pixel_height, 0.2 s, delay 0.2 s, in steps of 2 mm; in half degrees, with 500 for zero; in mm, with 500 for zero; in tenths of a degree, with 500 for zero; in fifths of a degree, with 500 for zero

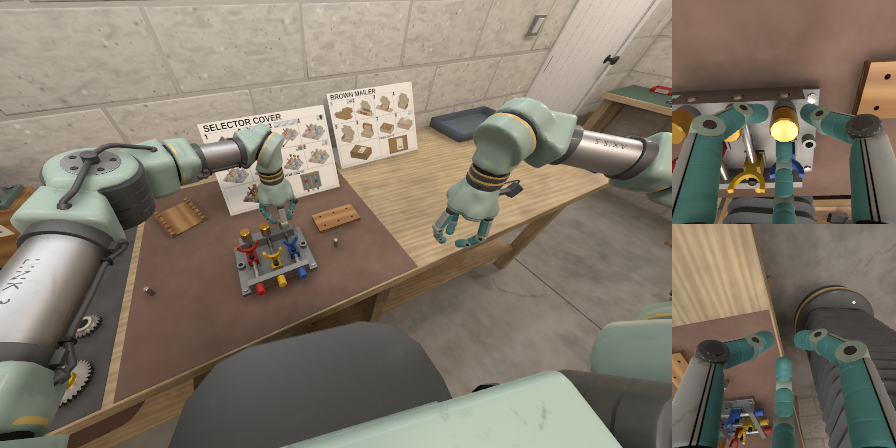R 261 387 329, 0 100 0, -27 0 -96, 24, tips 0 -20 147, 17 10 147, -17 10 147. L -160 480 470, 0 100 -1, 61 1 79, 37, tips 0 27 147, 23 -13 147, -23 -13 147. Base. Head -12 46. Camera 1377, 0 72 69, 100 0 0

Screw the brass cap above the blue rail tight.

R450235495500500500501t500500500i500500500m500500500 L282220449500373500499i500500500m500500500 B500500500
